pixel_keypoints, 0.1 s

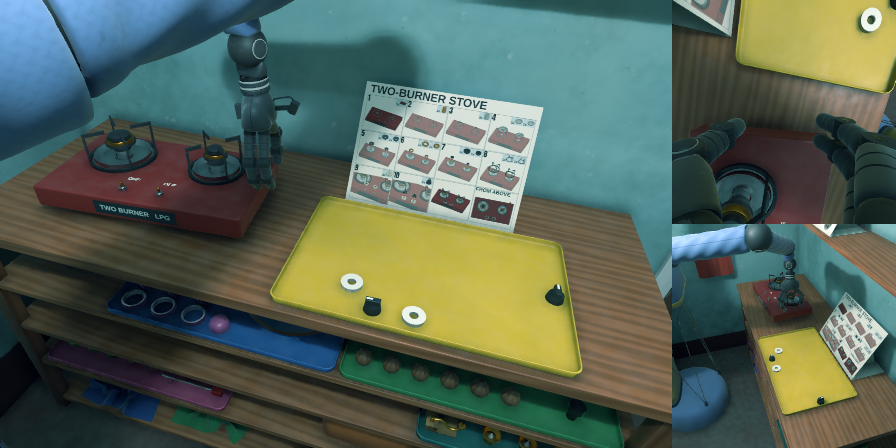R -148 -122 1016, 8 82 57, -15 57 -81, 92, tips 0 -63 177, 15 51 178, -15 52 178. Base. Camera 677, 5 -79 -61

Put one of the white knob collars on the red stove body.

R442374486457435477437465495t500510500i500487488m500488490 B500500500
